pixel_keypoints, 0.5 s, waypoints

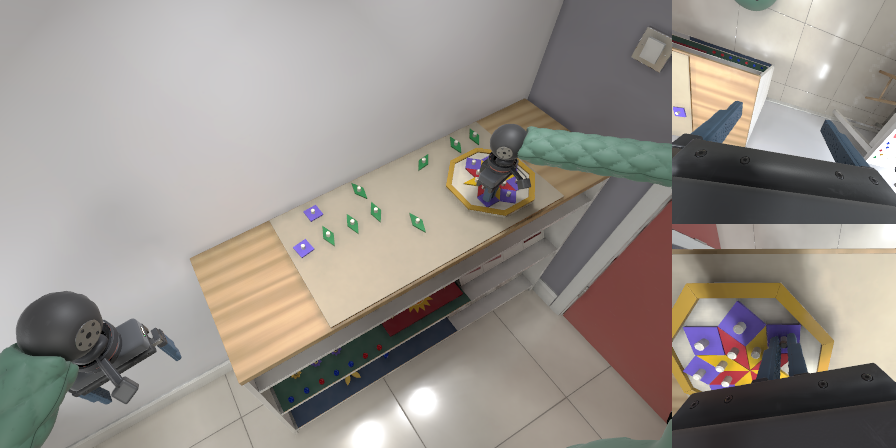R 441 -82 1181, 7 58 81, -74 58 -34, 11. L -322 247 674, 8 57 81, -83 49 -26, 110. Base. Camera 990, -8 -57 -82

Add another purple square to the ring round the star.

R662413500655450502647461498 L265687500 B500500500
